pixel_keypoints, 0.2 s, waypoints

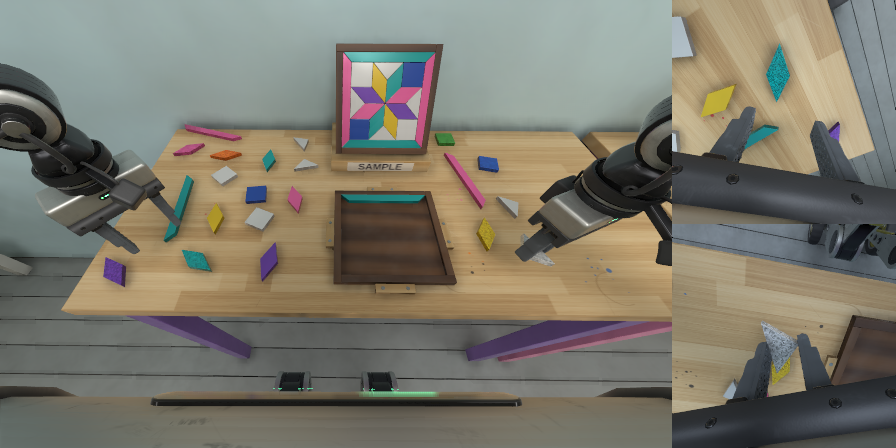R 313 38 383, 0 58 82, -93 30 -22, 29. L -300 12 397, 0 58 82, -66 62 -43, 60. Base. Head 0 55. Camera 1284, 0 -57 -82

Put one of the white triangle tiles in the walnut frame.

R685428617647496592636515584 L258430500289536497341487503 B500500500
